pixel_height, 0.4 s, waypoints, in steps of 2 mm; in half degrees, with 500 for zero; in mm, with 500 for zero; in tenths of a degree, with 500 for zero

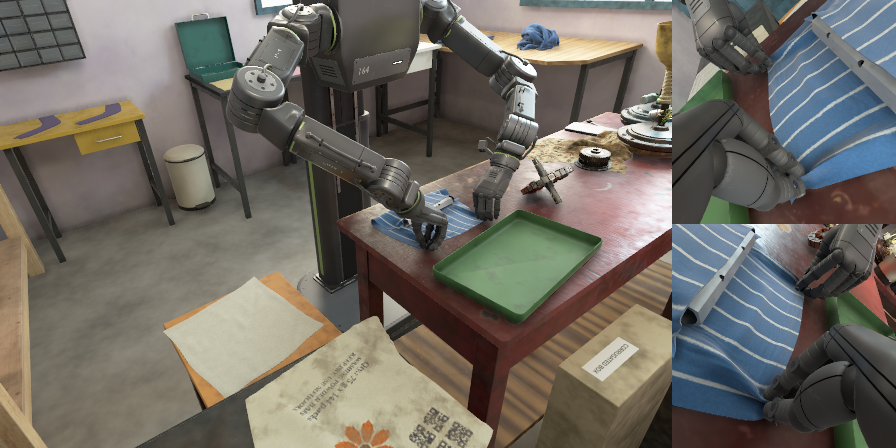R 158 532 777, 0 100 0, 91 0 40, 0, tips 12 32 105, 19 42 105, 4 41 106, -11 38 102, -23 39 92. L 307 532 878, 0 100 0, 72 0 69, 0, tips 12 -31 105, 18 -42 105, 2 -41 105, -11 -38 102, -23 -40 92. Base. Camera 1305, -4 52 85, 100 7 0

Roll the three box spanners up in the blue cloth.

R424234395500500500501t502516494i498491497m500495498r500500500l500501500 L481207396t502485495i498507497m501504498r500500500l500499500 B500500500
